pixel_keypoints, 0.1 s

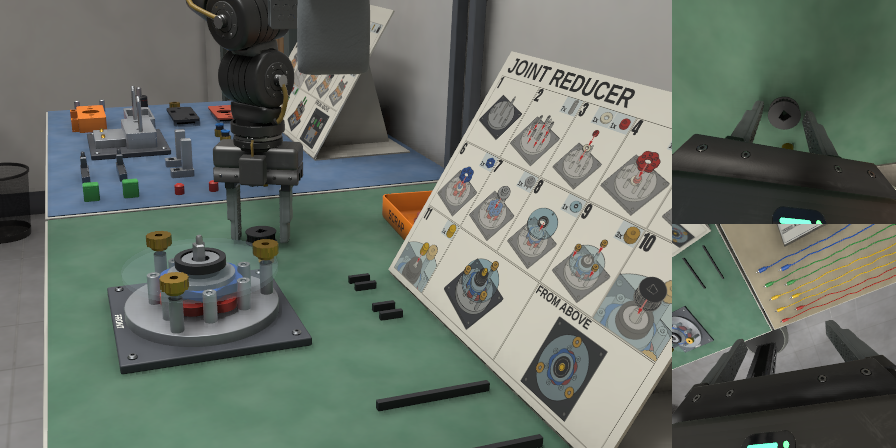R -10 -77 295, -1 94 34, 15 34 -93, 110. L -102 10 1095, -1 94 34, 99 5 -12, 56. Base. Camera 398, 1 -94 -34

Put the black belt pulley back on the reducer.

R470038501 L422380500438510502411508498 B500500500
